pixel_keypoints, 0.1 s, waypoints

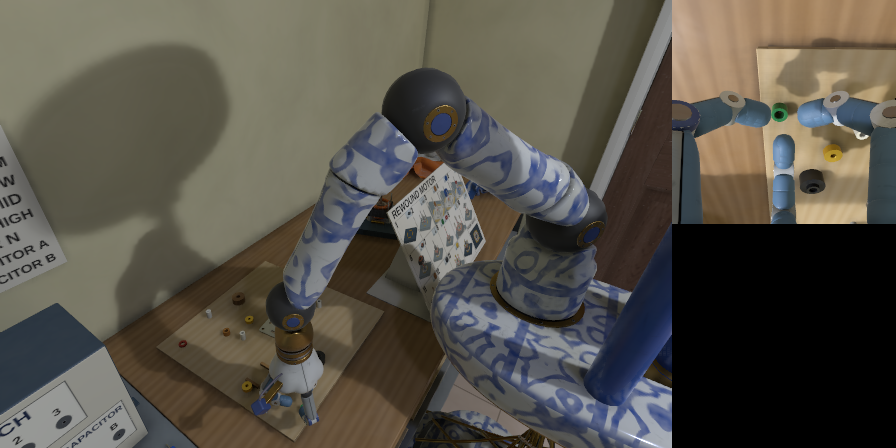R -68 334 684, 0 85 53, -48 -46 74, 24, tips 0 -20 133, 17 10 132, -17 10 133. Base. Camera 681, 0 -85 -53

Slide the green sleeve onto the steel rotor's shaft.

R464711518473790513462757519t500500500i501500500m499500500 B500500500
